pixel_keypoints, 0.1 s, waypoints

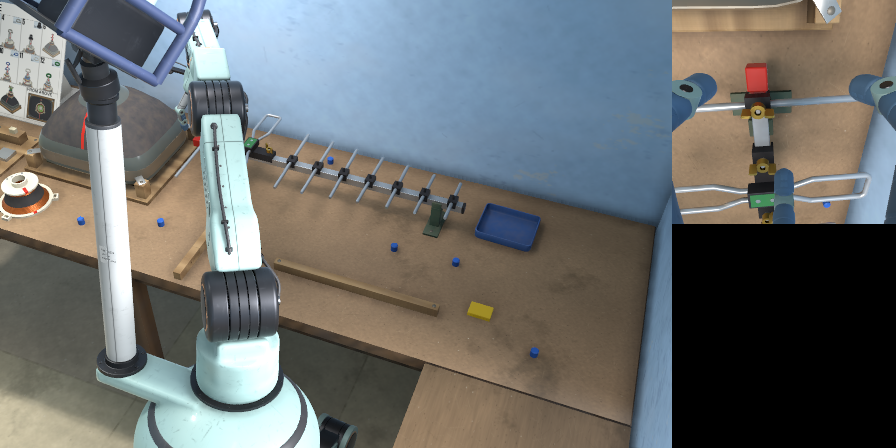R -316 -266 1846, -3 65 76, 79 -45 42, 104, tips 0 -61 147, 52 30 147, -52 30 147. Base. Camera 1915, 0 -74 -68

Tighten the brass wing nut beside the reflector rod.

R367276501360354500383309507t500499500i498499500m502498500 B500500500
